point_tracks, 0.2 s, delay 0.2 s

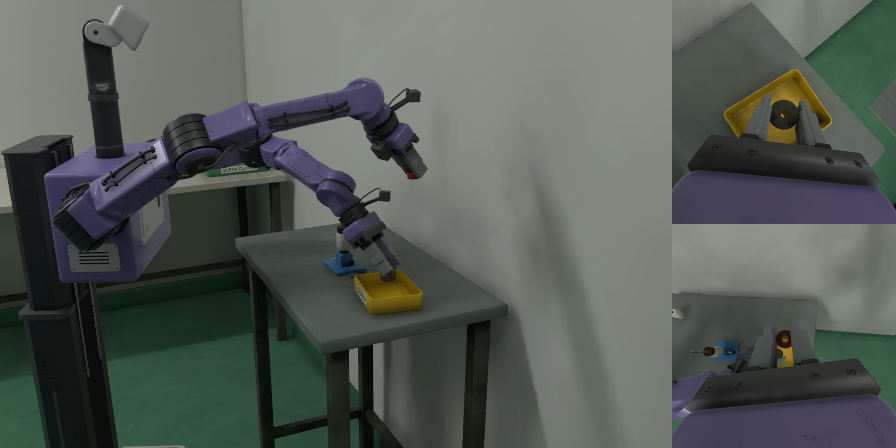R 166 -117 1438, 55 60 59, 58 23 -78, 23. L 121 92 1534, 58 81 -6, -48 28 -83, 36. Base. Camera 1485, -2 -95 -30
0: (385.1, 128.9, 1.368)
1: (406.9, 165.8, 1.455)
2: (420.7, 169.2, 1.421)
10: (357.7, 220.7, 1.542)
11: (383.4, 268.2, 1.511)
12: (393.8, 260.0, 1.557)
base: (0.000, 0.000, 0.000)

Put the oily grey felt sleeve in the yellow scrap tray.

0: (385.1, 128.9, 1.368)
1: (410.5, 166.7, 1.446)
2: (416.9, 168.3, 1.430)
10: (357.2, 235.7, 1.553)
11: (383.6, 282.3, 1.525)
12: (392.3, 275.4, 1.563)
